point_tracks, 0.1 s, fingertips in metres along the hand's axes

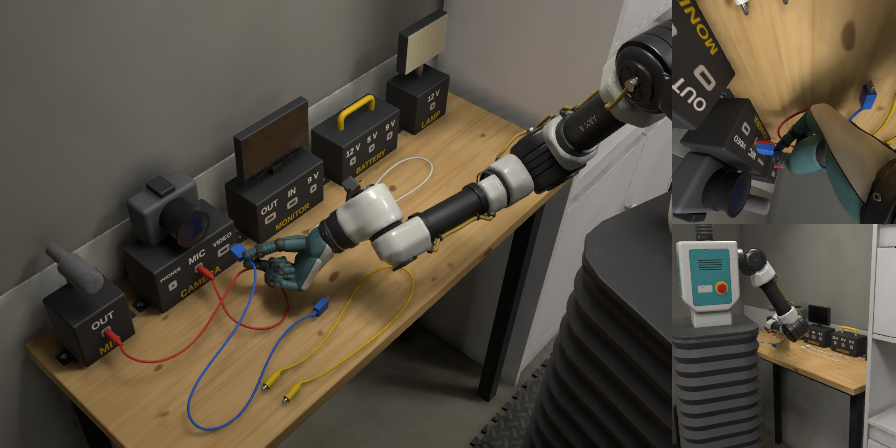R -138 60 1294, -100 2 -6, -1 81 58, 0, tips 15 36 125, 16 53 126, 7 43 67, -10 41 60, -21 41 54. Base. Camera 1018, 1 -72 -69
0: (323.9, 257.8, 1.301)
1: (250.3, 254.8, 1.288)
2: (250.9, 264.5, 1.300)
3 thumb: (0.015, 0.036, 0.125)
4 index: (0.016, 0.053, 0.126)
5 middle: (0.007, 0.043, 0.067)
6 ring: (-0.010, 0.041, 0.060)
7 little: (-0.021, 0.041, 0.054)
base: (0.000, 0.000, 0.000)

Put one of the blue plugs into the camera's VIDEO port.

0: (323.1, 259.4, 1.320)
1: (250.7, 255.4, 1.301)
2: (250.8, 265.2, 1.312)
3 thumb: (0.016, 0.045, 0.123)
4 index: (0.017, 0.046, 0.124)
